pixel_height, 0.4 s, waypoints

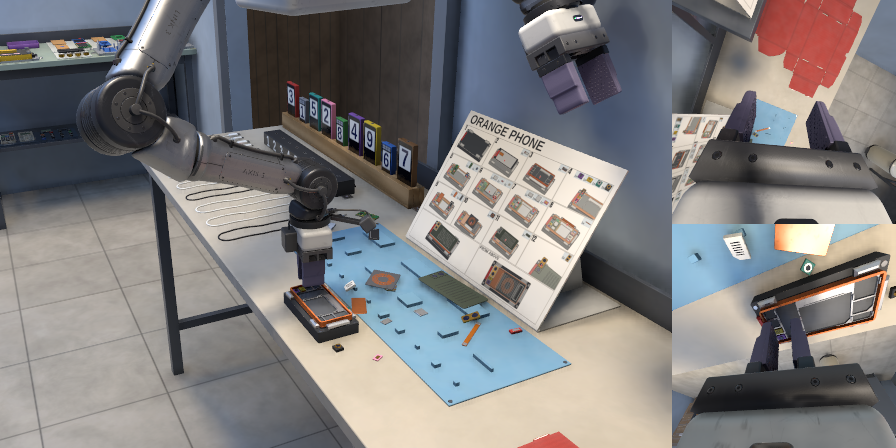R -45 587 1102, 0 100 0, 30 0 -95, 19. L 304 204 844, 37 83 -42, -76 1 -65, 63. Base. Camera 645, 0 41 91, 100 0 0

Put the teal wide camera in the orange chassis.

R324274065500557500481 L587093442 B500500500
